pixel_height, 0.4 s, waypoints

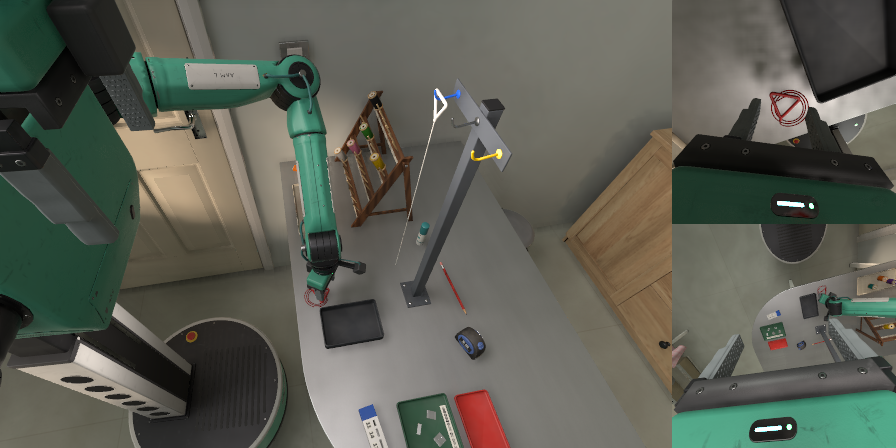R -165 182 194, 0 100 0, -11 0 99, 110. L -29 873 442, 0 100 0, -41 0 -91, 58. Camera 934, 0 80 60, 100 0 0

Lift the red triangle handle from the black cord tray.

R118163752 L324292021
